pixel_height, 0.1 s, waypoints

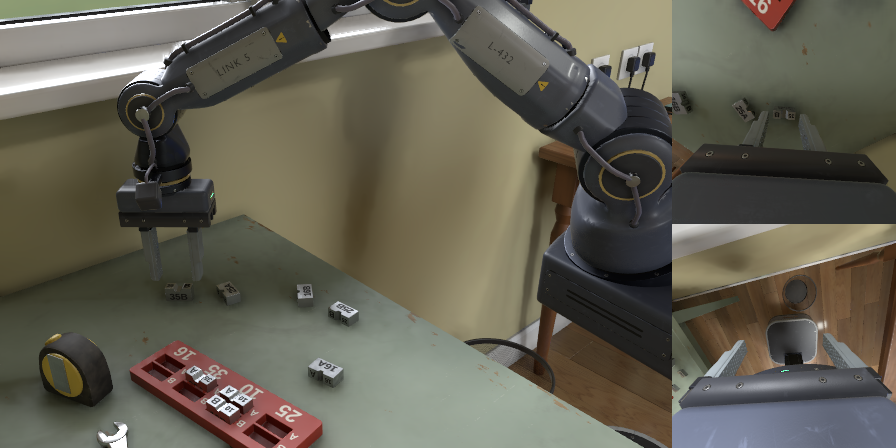R 271 219 1133, 0 100 0, 84 0 54, 110. L -213 429 729, 0 100 0, -100 0 2, 43. Camera 474, 0 45 89, 100 1 0

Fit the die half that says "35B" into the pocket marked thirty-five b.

R492043255500500500500 L176268046500500500500
